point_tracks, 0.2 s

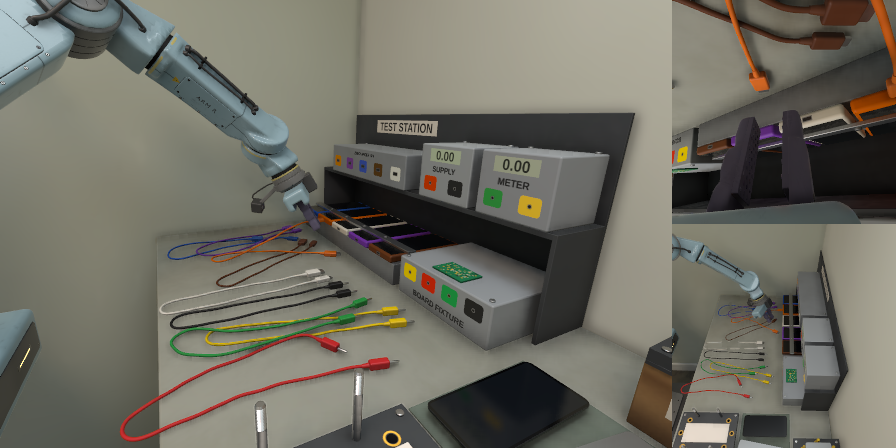R -46 -7 741, 49 83 29, -8 -28 96, 20. Base. Camera 275, 2 -96 -28
0: (283.2, 170.6, 0.706)
1: (313.4, 222.5, 0.722)
2: (313.0, 217.4, 0.760)
base: (0.000, 0.000, 0.000)

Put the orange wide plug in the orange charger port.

0: (285.4, 179.4, 0.705)
1: (316.0, 231.4, 0.715)
2: (317.0, 225.8, 0.752)
